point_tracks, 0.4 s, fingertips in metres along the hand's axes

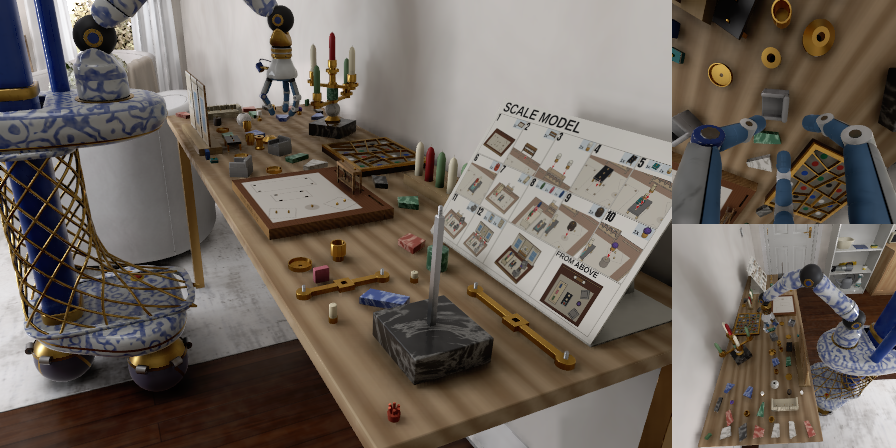R -157 -338 1615, -1 92 40, 93 -14 35, 49, tips 0 -32 147, 28 16 146, -28 16 146. Base. Camera 1231, 0 -92 -40
0: (280.9, 67.2, 1.568)
1: (270.8, 109.7, 1.603)
2: (293.0, 108.2, 1.627)
3 thumb: (0.000, -0.032, 0.147)
4 index: (0.028, 0.016, 0.146)
5 middle: (-0.028, 0.016, 0.146)
base: (0.000, 0.000, 0.000)

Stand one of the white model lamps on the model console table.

0: (278.2, 65.0, 1.569)
1: (268.5, 107.7, 1.604)
2: (290.6, 106.0, 1.628)
4 index: (0.028, 0.017, 0.146)
5 middle: (-0.028, 0.017, 0.146)
base: (-0.005, 0.064, 0.000)
